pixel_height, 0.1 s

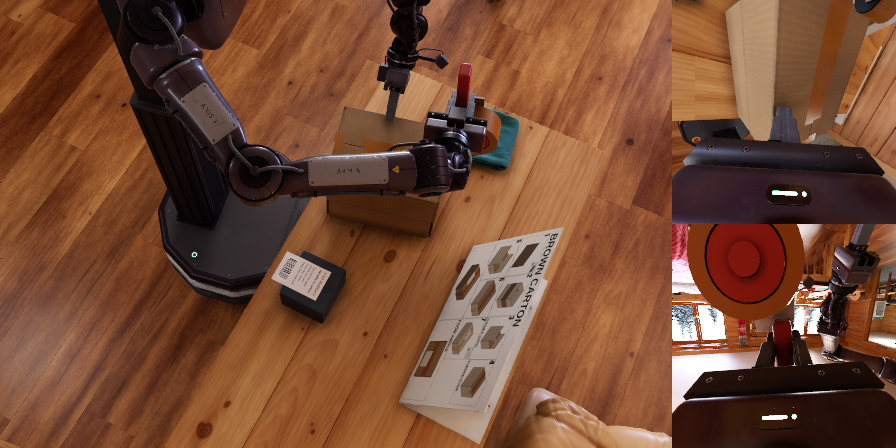R 250 1186 817, 26 26 93, -97 10 24, 22. L 128 1411 929, -15 81 -57, -20 -59 -78, 0. Base. Camera 1624, 0 91 42, 100 0 0

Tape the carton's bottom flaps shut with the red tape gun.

R462098438500500500490 L387114211501500500504 B506500500
